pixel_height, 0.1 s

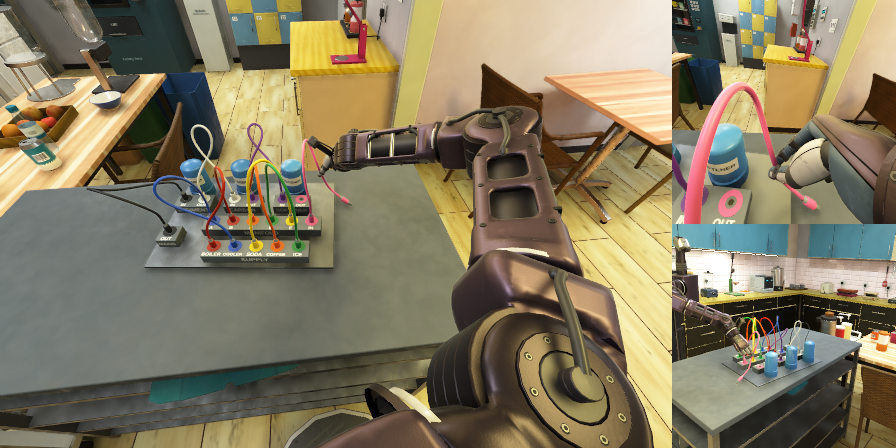R -38 456 591, -51 85 15, 28 0 96, 0, tips 13 29 105, 14 43 106, 5 38 53, -8 36 47, -19 35 43. Base. Head -36 49. Camera 584, 0 75 66, 100 0 0

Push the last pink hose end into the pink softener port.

R322170128t501515495i502487495m500500500r500499500l501500501 B500500500
